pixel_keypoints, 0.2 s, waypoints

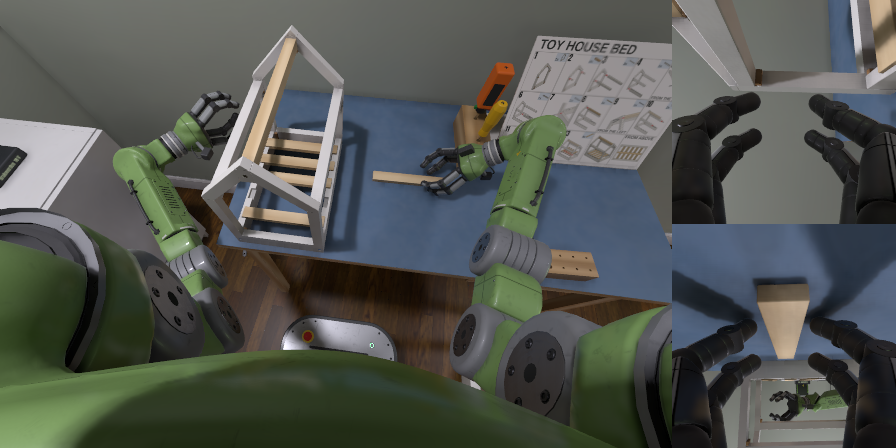R 259 -132 749, -71 23 67, -12 89 -44, 44, tips 18 -30 147, 18 30 146, -18 30 147, -18 -30 146. L -262 -287 686, 74 -61 30, 0 44 90, 40, tips 18 28 146, 18 -28 146, -18 -28 147, -18 28 147. Base. Camera 642, 0 -44 -90

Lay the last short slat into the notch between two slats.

R636405503591418500591441505i500500500m500500500 L356367500401347505392315495t500501500i500500500m500500500r500500500 B500500500
